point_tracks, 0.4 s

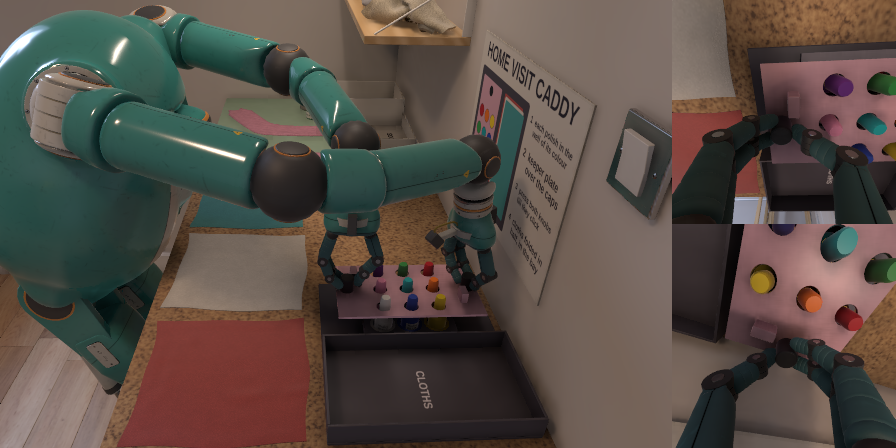R 229 93 915, 11 80 59, -48 -48 74, 12, tips 0 -15 145, 12 14 146, -12 15 147. L 22 92 905, -4 90 43, 100 4 -1, 13, tips 0 15 144, 12 -14 145, -12 -16 146. Base. Camera 1411, 3 -85 -52
0: (470.9, 221.0, 0.845)
1: (474.4, 282.3, 0.904)
2: (462.0, 271.9, 0.927)
3: (0.000, -0.015, 0.145)
4: (0.012, 0.014, 0.146)
5: (-0.012, 0.015, 0.147)
10: (351.3, 212.5, 0.854)
11: (357.7, 277.4, 0.905)
12: (338.0, 276.5, 0.905)
13: (0.000, 0.015, 0.144)
14: (0.012, -0.014, 0.145)
15: (-0.012, -0.016, 0.146)
base: (0.000, 0.000, 0.000)

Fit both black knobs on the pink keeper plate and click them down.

0: (470.7, 221.3, 0.845)
1: (476.3, 284.1, 0.900)
2: (460.1, 270.6, 0.931)
3: (0.000, -0.021, 0.145)
4: (0.012, 0.021, 0.147)
5: (-0.012, 0.020, 0.147)
10: (350.7, 213.1, 0.854)
11: (359.2, 278.0, 0.905)
12: (335.4, 276.9, 0.905)
13: (0.000, 0.019, 0.144)
14: (0.012, -0.017, 0.145)
15: (-0.012, -0.020, 0.146)
